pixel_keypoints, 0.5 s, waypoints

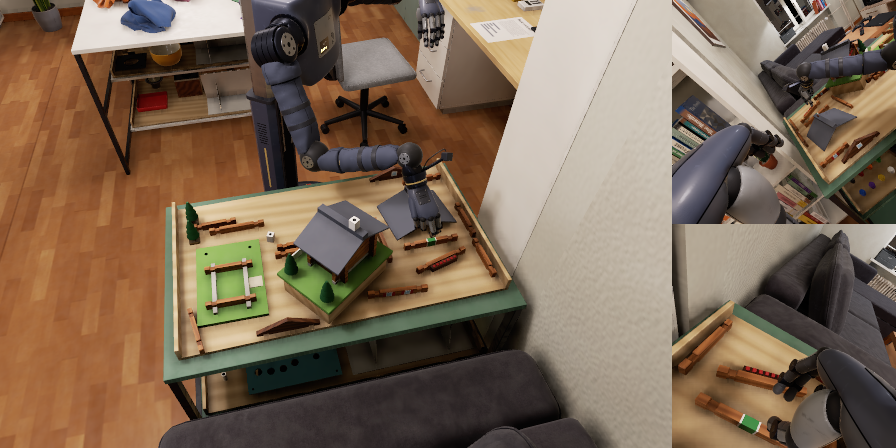R 275 7 1388, 19 63 75, 23 72 -66, 24, tips 14 28 124, 24 67 126, 6 67 125, -10 40 66, -22 39 60. L 291 -609 1582, 3 84 54, -8 -54 84, 96, tips 15 12 123, 21 -106 124, 4 -106 125, -13 -107 122, -28 -104 102. Base. Camera 1144, -1 -67 -74

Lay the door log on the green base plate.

R592481542592512537595525542t500500500r500500500l500500500 L589165500 B500500500
